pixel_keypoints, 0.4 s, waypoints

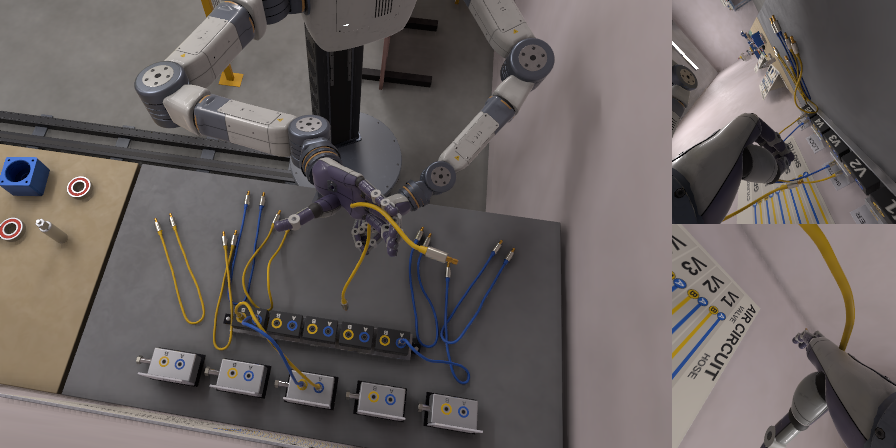R -5 26 688, -32 68 -66, 95 18 -28, 96, tips 15 -36 107, 21 129 108, 4 130 109, -12 130 106, -30 124 85. L 66 56 1107, -31 93 -17, 94 28 -18, 0, tips 12 -45 122, 21 -48 124, 4 -49 125, -10 -42 58, -22 -41 53. Base. Camera 1184, -1 -38 -92

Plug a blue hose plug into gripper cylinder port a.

R521441490455512489536536489t500500500i500501499r499500499l500499500 L545461500t507473484i498515493m500516490r500501501l500500500
